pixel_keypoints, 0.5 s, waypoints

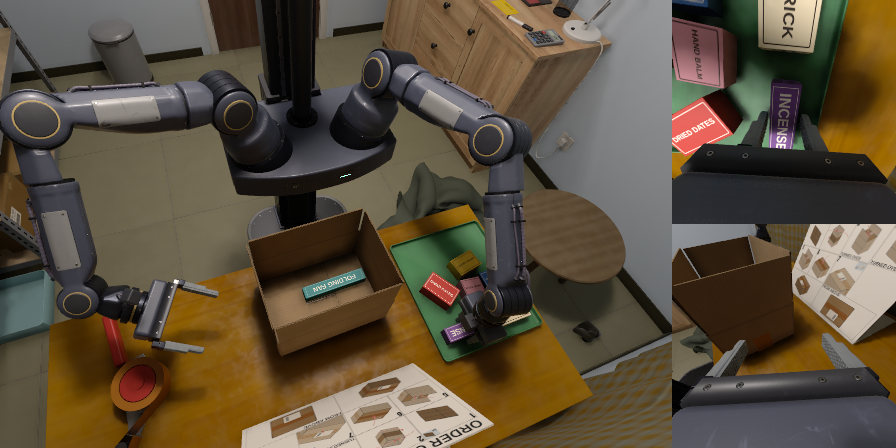R -275 203 752, 87 31 38, -7 85 -53, 108. L 330 267 907, -6 52 85, 34 81 -48, 46. Base. Camera 918, 7 -52 -85

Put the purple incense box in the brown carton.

R308624500377599500362689500 L648633501634672503623639499 B500500500
